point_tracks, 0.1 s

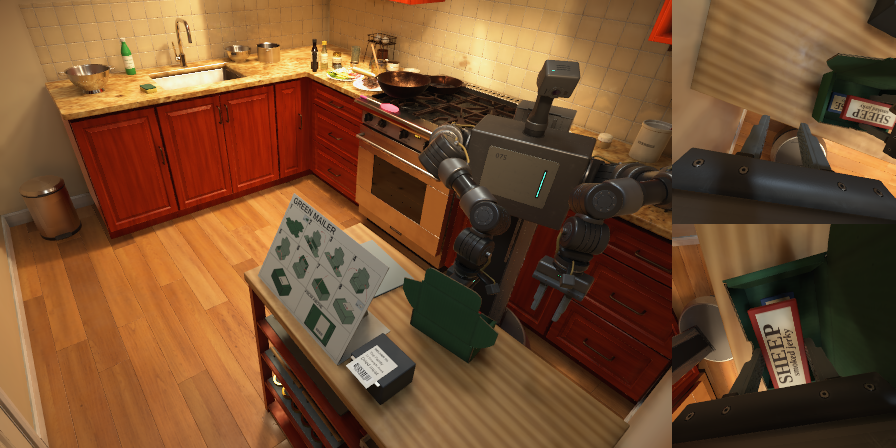R 331 223 1127, -3 81 59, -70 40 -59, 54. L 503 206 983, -15 87 47, -72 -42 55, 40. Base. Camera 924, 3 -81 -58
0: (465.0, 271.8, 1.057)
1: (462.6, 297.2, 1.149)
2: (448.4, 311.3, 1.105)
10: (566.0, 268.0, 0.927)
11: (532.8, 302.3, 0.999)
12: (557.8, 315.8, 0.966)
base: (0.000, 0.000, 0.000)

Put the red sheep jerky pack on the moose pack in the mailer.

0: (466.4, 274.0, 1.055)
1: (463.2, 300.1, 1.145)
2: (450.4, 313.0, 1.105)
10: (565.3, 267.6, 0.927)
11: (532.3, 301.9, 1.000)
12: (557.3, 315.4, 0.967)
